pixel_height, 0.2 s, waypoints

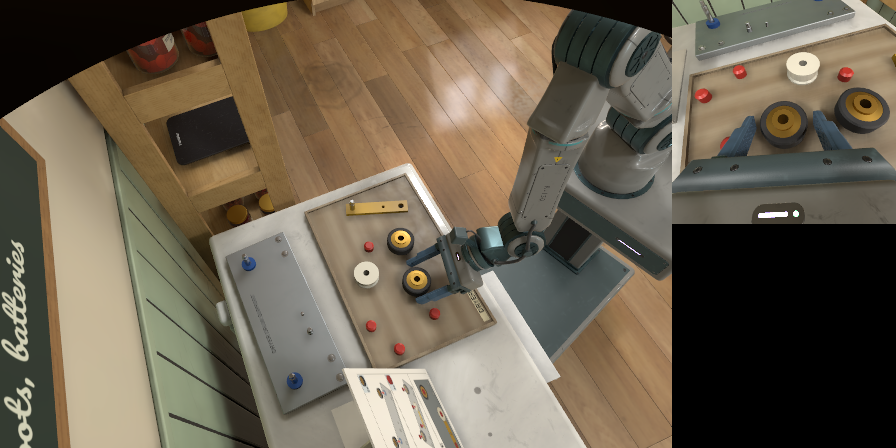R 100 890 375, -79 61 -12, -15 0 99, 74. Base. Camera 919, -7 86 50, 100 8 0

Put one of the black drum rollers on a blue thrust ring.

R417280027500500500500
